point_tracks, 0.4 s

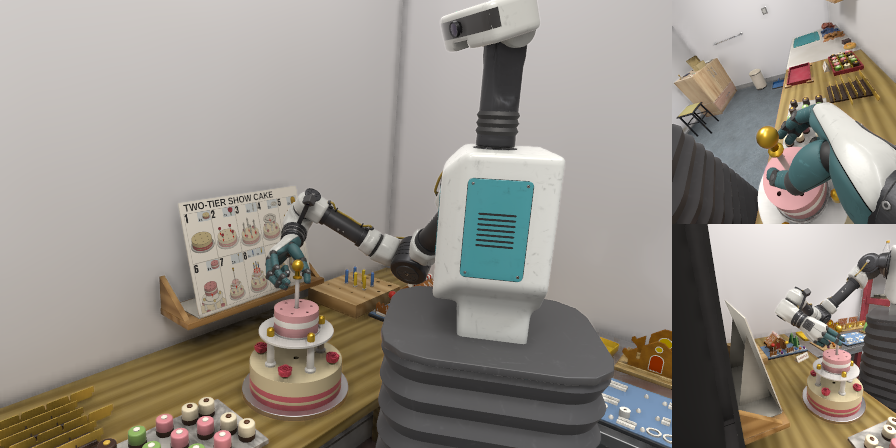R -93 130 1159, 44 73 -52, -82 9 -57, 41, tips 15 19 124, 23 74 125, 6 75 125, -10 40 63, -22 40 57. Base. Camera 691, 4 -97 -25
0: (274.9, 240.4, 1.221)
1: (305.8, 277.6, 1.176)
2: (283.0, 281.6, 1.141)
3: (0.015, 0.019, 0.124)
4: (0.023, 0.074, 0.125)
5: (0.006, 0.075, 0.125)
6: (-0.010, 0.040, 0.063)
7: (-0.022, 0.040, 0.057)
base: (0.000, 0.000, 0.000)

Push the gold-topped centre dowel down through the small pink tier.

0: (278.9, 229.7, 1.191)
1: (305.4, 274.6, 1.176)
2: (285.4, 277.6, 1.134)
3: (0.015, 0.020, 0.124)
4: (0.023, 0.075, 0.125)
5: (0.006, 0.074, 0.125)
6: (-0.010, 0.040, 0.065)
7: (-0.021, 0.040, 0.059)
